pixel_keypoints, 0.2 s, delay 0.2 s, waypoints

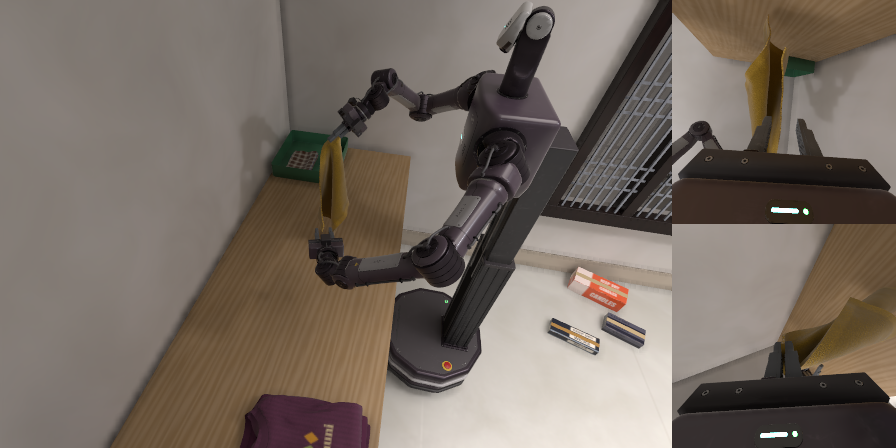R -13 -295 1206, -74 66 13, 49 41 77, 3. L -43 27 1195, -11 -54 84, -99 6 -9, 35. Base. Camera 1145, 2 -71 -70

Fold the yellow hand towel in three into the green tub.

R516331506495371496496374490 L490542500479511500495509500 B500500500
